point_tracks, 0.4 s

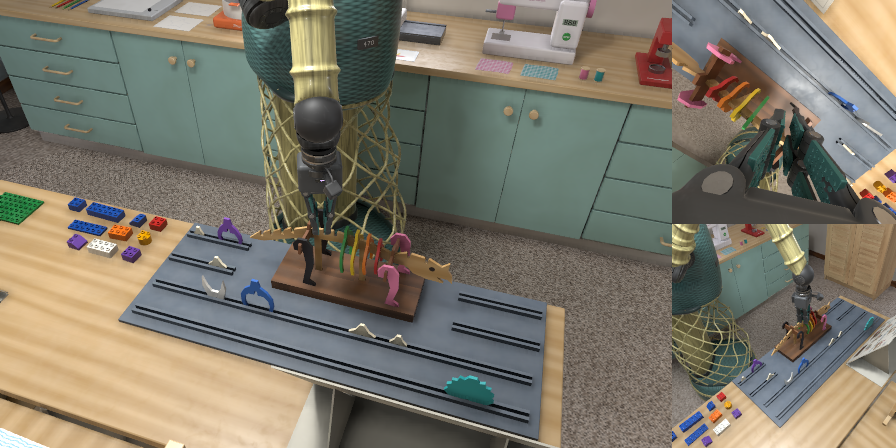R -29 -8 1105, 1 76 65, -100 5 -5, 10. Base. Camera 935, -1 -75 -66
0: (318.6, 169.5, 1.026)
1: (327.7, 218.8, 1.106)
2: (312.5, 219.6, 1.104)
base: (0.000, 0.000, 0.000)

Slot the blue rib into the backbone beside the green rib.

0: (297.2, 179.7, 1.022)
1: (310.7, 226.5, 1.105)
2: (290.4, 231.6, 1.094)
